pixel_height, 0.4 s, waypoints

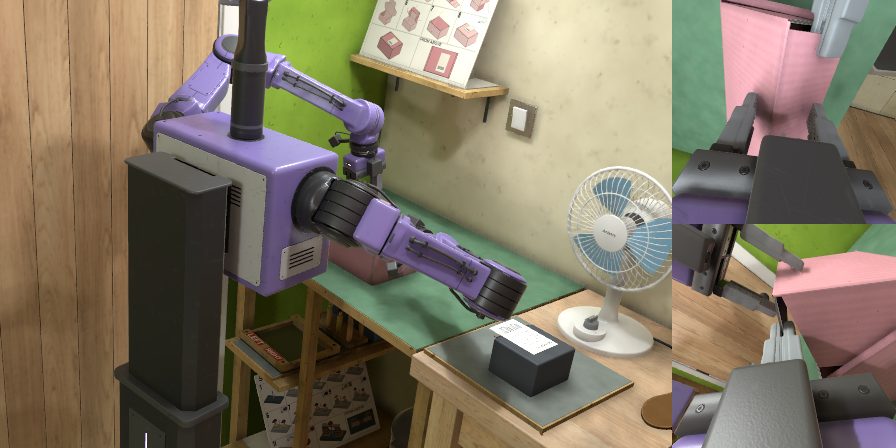R 166 702 1734, -64 0 77, 58 65 49, 2. L 136 677 1805, 13 98 11, -75 17 -63, 58. Base. Camera 864, 4 38 92, 100 -10 0

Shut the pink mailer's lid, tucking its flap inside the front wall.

R377220161500500500516 L364198186500500500499 B500500500
